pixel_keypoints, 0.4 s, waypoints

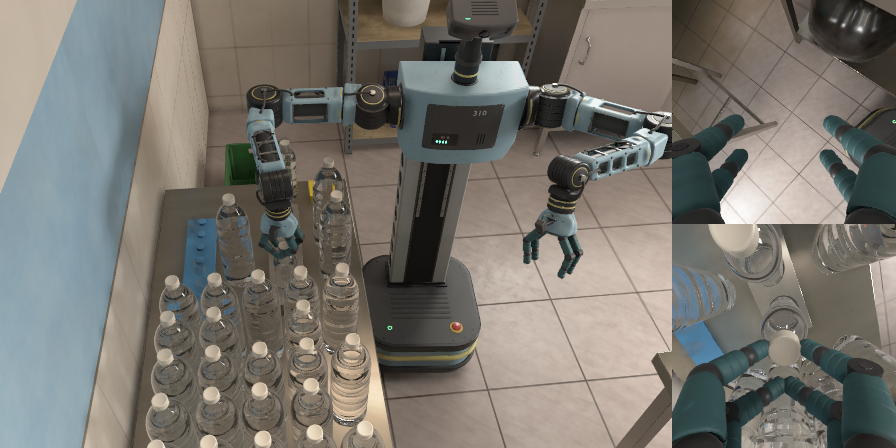R -135 65 1514, -1 69 73, 97 19 -16, 22, tips 19 -18 130, 19 20 130, -19 5 125, -19 -5 125. L 493 92 1413, -7 93 37, -67 -32 67, 71, tips 19 43 131, 19 -44 131, -19 -44 131, -19 44 131. Base. Camera 1371, 1 -69 -72

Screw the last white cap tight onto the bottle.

R442489503440537502450541503t500530484i500456471m500473481r500527481 L720486500693547499726567502t500500500i500500500m500500500r500500500
